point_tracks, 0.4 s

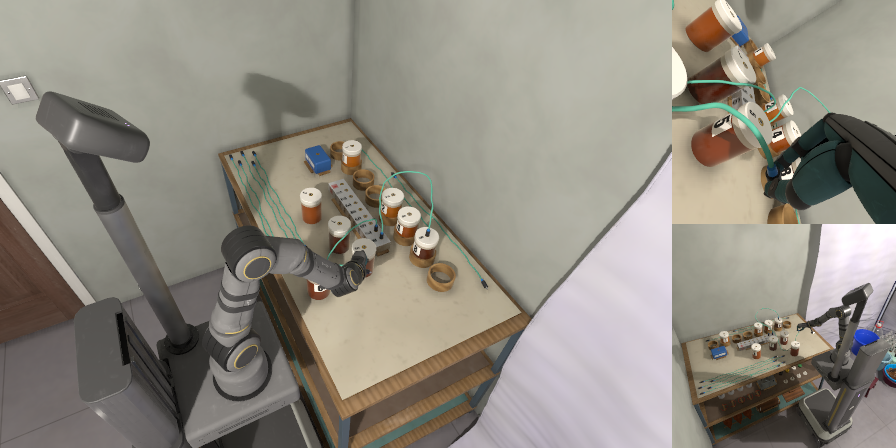R 83 136 1264, 30 46 84, 19 -89 42, 3, tips 9 27 104, 14 46 106, 6 38 53. Base. Camera 1187, 0 -68 -73
0: (351.9, 252.5, 1.164)
1: (362.1, 272.0, 1.259)
2: (363.3, 264.9, 1.269)
3: (0.009, 0.027, 0.104)
4: (0.014, 0.046, 0.106)
5: (0.006, 0.038, 0.053)
base: (0.000, 0.000, 0.000)

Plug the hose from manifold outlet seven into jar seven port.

0: (343.8, 231.9, 1.174)
1: (341.5, 250.2, 1.280)
2: (342.9, 244.1, 1.288)
3: (0.017, 0.054, 0.093)
4: (0.019, 0.020, 0.092)
